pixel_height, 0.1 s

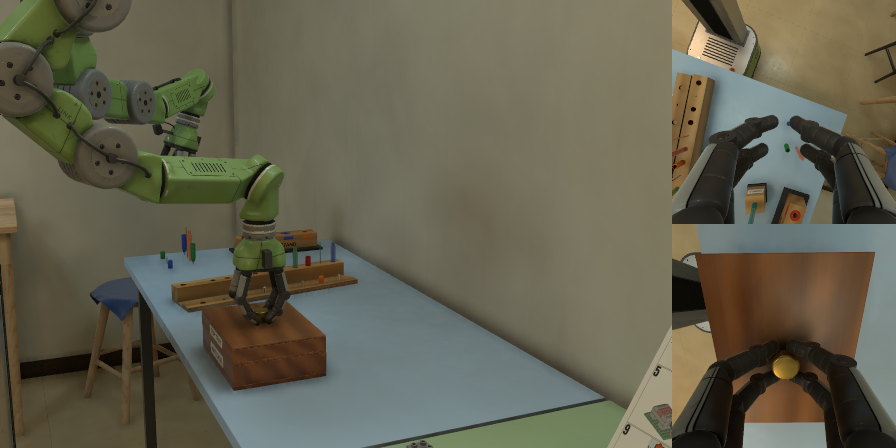R -138 480 1396, -1 100 2, 92 0 40, 7, tips 18 -12 146, 18 11 146, -18 11 145, -18 -11 145. L -421 332 1991, -27 95 -16, -66 -6 75, 11, tips 18 13 147, 18 -14 147, -18 -26 147, -18 28 147. Base. Camera 572, 0 21 98, 100 -1 0

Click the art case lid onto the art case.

R259313092500500500523t500490501i500514501m500514502r500489502 L169182240500500500500t500499500i500500500m500500500r500499501 B500500500
